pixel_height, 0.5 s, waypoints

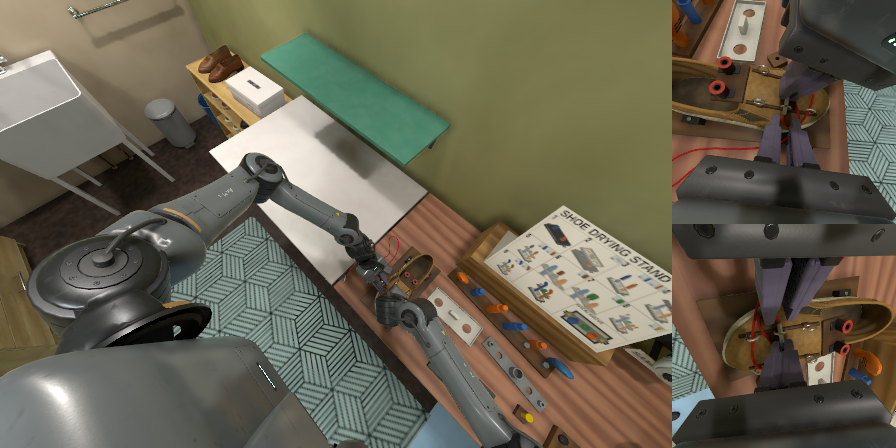R 206 830 91, 31 91 27, 62 -41 67, 5. L 170 835 136, 48 76 -44, -75 10 -65, 14. Base. Camera 922, 0 91 41, 100 0 0

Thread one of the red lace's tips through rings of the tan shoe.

R399300112492502491495 L385282113502497502500 B500500500
